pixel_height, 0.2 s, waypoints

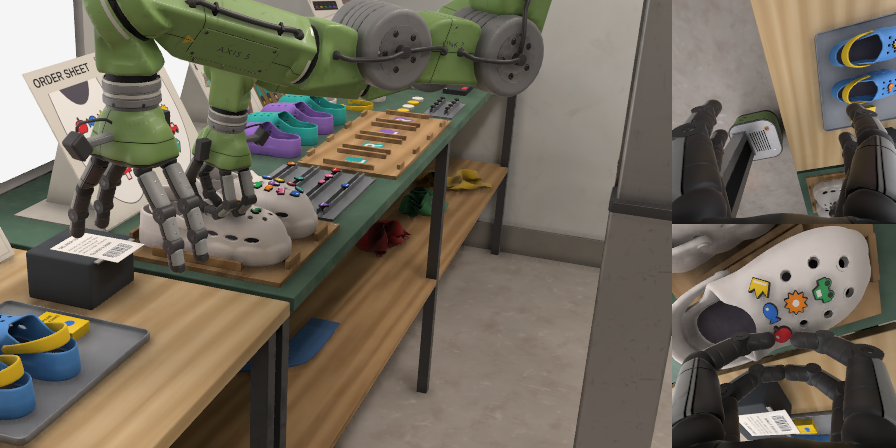R -172 544 1437, -14 99 7, 74 15 -66, 13, tips 19 -15 129, 18 14 130, -18 7 127, -18 -6 127. L -200 399 970, 0 100 0, -83 0 56, 126, tips 18 74 147, 18 -74 147, -18 -74 147, -18 74 147. Base. Camera 626, 2 36 93, 100 -4 0

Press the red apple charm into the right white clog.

R214216077500500499487t500508498i500486494m500495497r500505497 L135237227500500500500 B500500500
